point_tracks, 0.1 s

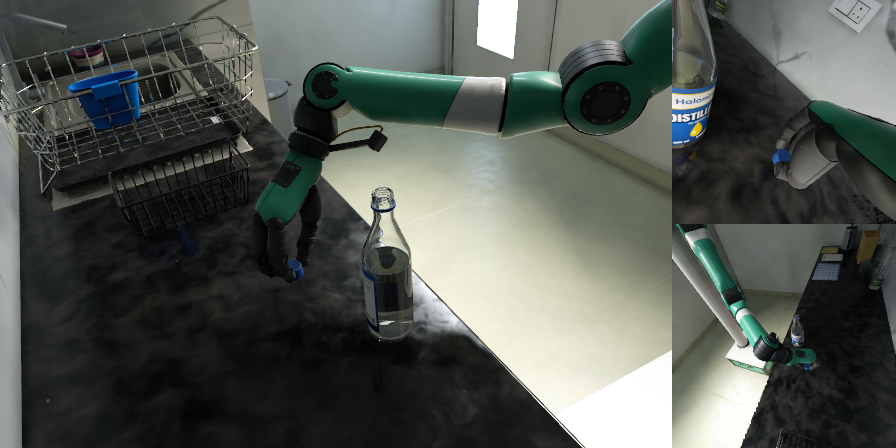R -67 59 868, 4 85 53, -67 41 -61, 20, tips 22 38 153, 35 79 154, 8 79 154. Camera 602, -10 -81 -58
0: (285.0, 193.5, 0.805)
1: (300.9, 255.4, 0.881)
2: (282.2, 267.2, 0.856)
3: (0.022, 0.038, 0.153)
4: (0.035, 0.079, 0.154)
5: (0.008, 0.079, 0.154)

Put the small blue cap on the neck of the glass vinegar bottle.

0: (283.5, 186.0, 0.798)
1: (296.5, 251.2, 0.869)
2: (284.7, 258.5, 0.853)
3: (0.025, 0.072, 0.139)
4: (0.031, 0.060, 0.147)
5: (0.008, 0.061, 0.146)
